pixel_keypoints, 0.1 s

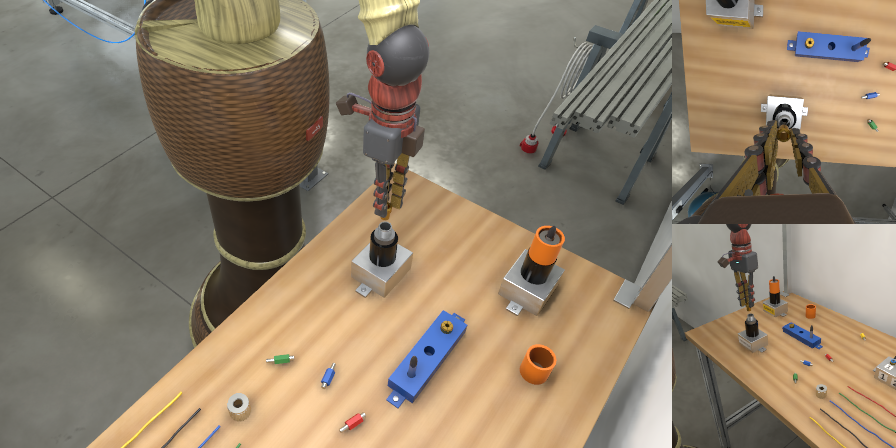R 84 -39 962, 1 67 74, -52 63 -57, 19. Base. Camera 883, 0 -67 -74

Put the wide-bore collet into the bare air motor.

R553385502552462496546472508 B500500500
